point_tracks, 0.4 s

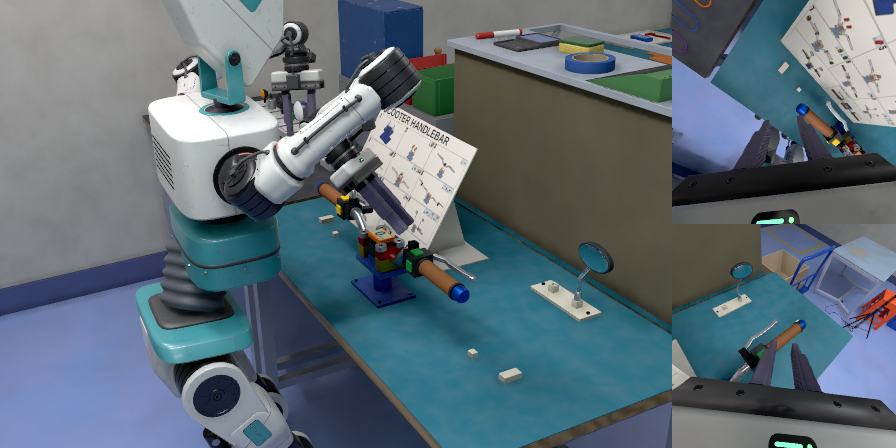R 135 0 1612, 66 75 0, -41 36 -84, 26. L -90 -233 2097, 6 97 24, 96 1 -27, 49. Base. Camera 930, -5 -91 -41
0: (362.8, 178.1, 1.612)
1: (406.1, 218.8, 1.632)
2: (398.2, 227.2, 1.593)
10: (297.3, 87.7, 2.068)
11: (313.2, 133.7, 2.088)
12: (288.1, 134.3, 2.106)
base: (0.000, 0.000, 0.000)

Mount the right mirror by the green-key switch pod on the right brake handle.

0: (362.8, 178.0, 1.612)
1: (406.1, 218.8, 1.632)
2: (398.2, 227.2, 1.593)
10: (297.5, 87.7, 2.068)
11: (313.5, 133.7, 2.087)
12: (288.4, 134.3, 2.106)
base: (0.000, 0.000, -0.252)
